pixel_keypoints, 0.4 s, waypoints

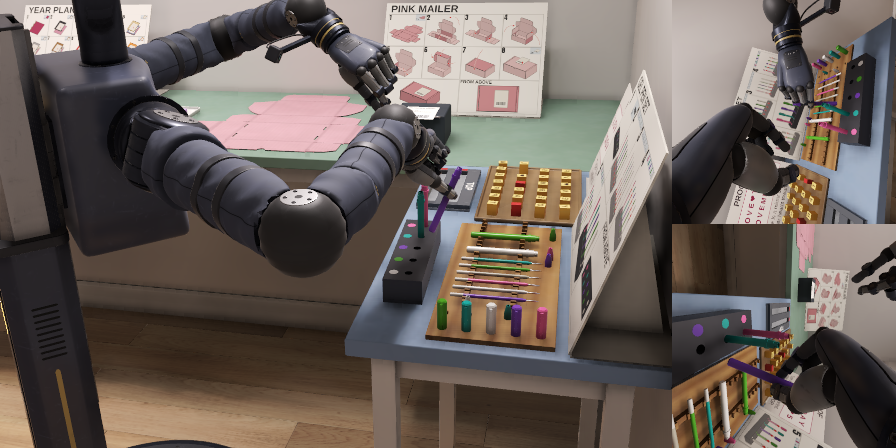R 177 -54 1337, 71 53 47, -30 -38 88, 0, tips 15 36 124, 16 56 125, 7 45 63, -10 42 56, -22 42 51. L 79 -204 1449, 52 79 33, -40 -12 91, 9, tips 15 -30 124, 15 -63 125, 6 -44 74, -10 -40 66, -21 -39 60. Base. Camera 615, -5 -92 -39

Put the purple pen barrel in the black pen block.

R517427471581452481574447480t502514495i502487495m500499500r500500500l500500500 L509235500541324500548323500t500500500i500499500m500500500r500500499l501500499 B500500500
